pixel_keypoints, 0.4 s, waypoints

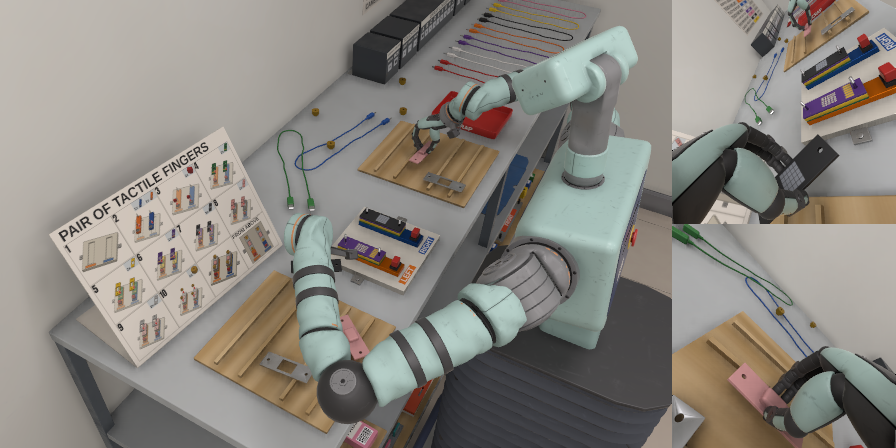R 231 -199 1610, -3 72 69, -81 -42 40, 13, tips 13 26 104, 17 52 105, 3 53 105. L -41 83 1264, 0 73 68, 7 68 -73, 29, tips 13 -19 104, 17 -60 105, 3 -61 105. Base. Camera 1847, 1 -74 -68

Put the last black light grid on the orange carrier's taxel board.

R593328500590387502583383499t502513496i500491497m500497499 L510465538508537540512521530t501486497i500510498m500505499 B500500500
